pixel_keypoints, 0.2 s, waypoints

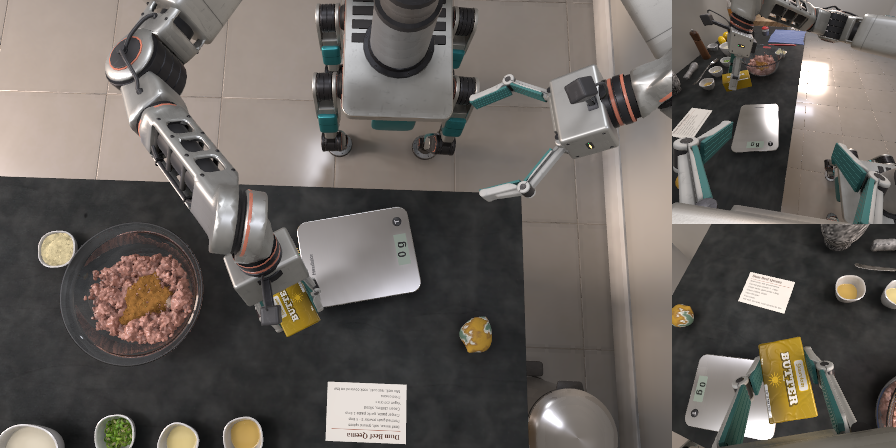R -67 144 837, 21 56 80, -89 45 -8, 60. L 211 -114 756, -78 22 59, 0 -94 35, 144. Camera 992, -1 -18 -98

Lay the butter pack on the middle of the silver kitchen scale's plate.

R486508494522552495482582496 L646411515560402499596534529
